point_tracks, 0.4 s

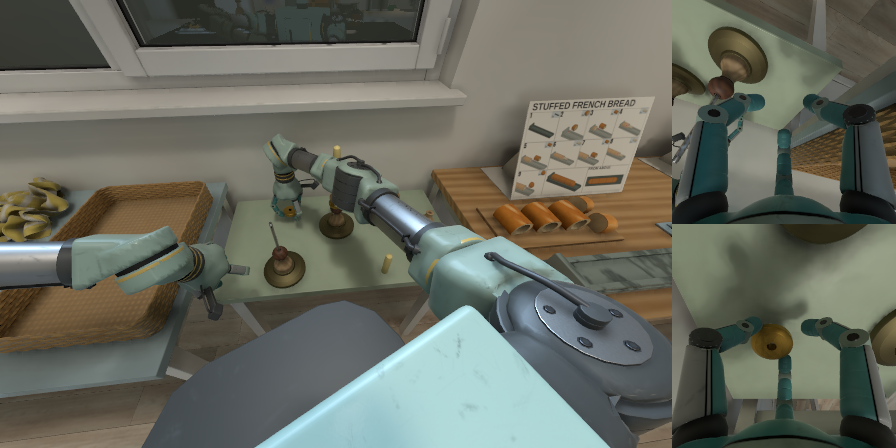R -156 -42 799, 0 67 74, -41 68 -61, 53, tips 0 -37 147, 27 15 146, -30 19 147. L -256 110 526, -3 27 96, -54 81 -24, 50, tips 0 33 147, 29 -17 147, -29 -16 147. Base. Head -29 48. Camera 1318, 0 -67 -74
0: (286.0, 184.5, 0.710)
1: (296.5, 204.9, 0.822)
2: (285.8, 218.1, 0.777)
3: (0.000, -0.037, 0.147)
4: (0.027, 0.015, 0.146)
5: (-0.030, 0.019, 0.147)
10: (197.0, 265.3, 0.411)
11: (216.0, 282.9, 0.518)
12: (235.6, 257.2, 0.535)
13: (0.000, 0.033, 0.147)
14: (0.029, -0.017, 0.147)
15: (-0.029, -0.016, 0.147)
base: (0.000, 0.000, 0.000)
head: (-0.501, 0.835)

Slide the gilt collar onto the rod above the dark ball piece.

0: (273.2, 176.1, 0.627)
1: (283.3, 201.5, 0.733)
2: (277.9, 212.9, 0.698)
3: (0.000, -0.029, 0.145)
4: (0.023, 0.013, 0.145)
5: (-0.023, 0.011, 0.144)
10: (197.2, 265.2, 0.411)
11: (216.1, 282.9, 0.518)
12: (235.7, 257.1, 0.535)
13: (0.000, 0.034, 0.147)
14: (0.029, -0.018, 0.147)
15: (-0.029, -0.017, 0.147)
head: (-0.499, 0.835)
